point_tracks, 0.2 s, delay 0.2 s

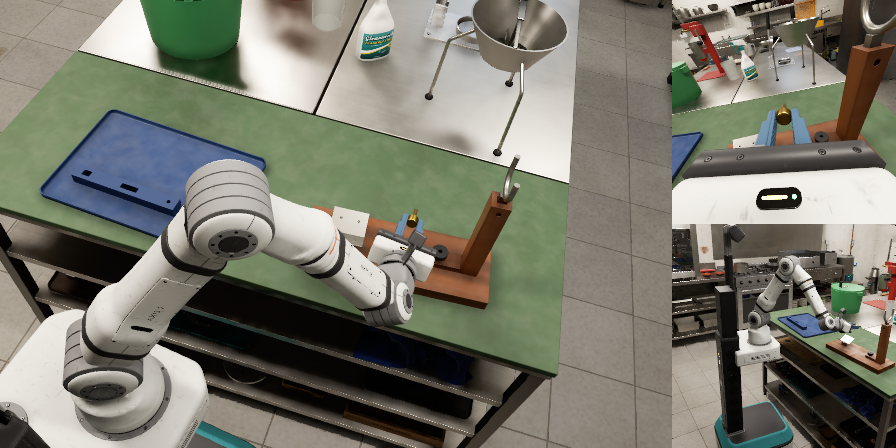R 145 0 1148, 28 -59 76, 93 37 -5, 20. Base. Camera 1124, 10 -59 -80
0: (398.3, 262.6, 1.056)
1: (400.7, 219.0, 1.149)
2: (420.3, 226.7, 1.147)
base: (0.000, 0.000, 0.000)

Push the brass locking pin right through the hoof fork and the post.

0: (462.3, 300.8, 1.025)
1: (463.5, 246.9, 1.104)
2: (474.1, 249.8, 1.102)
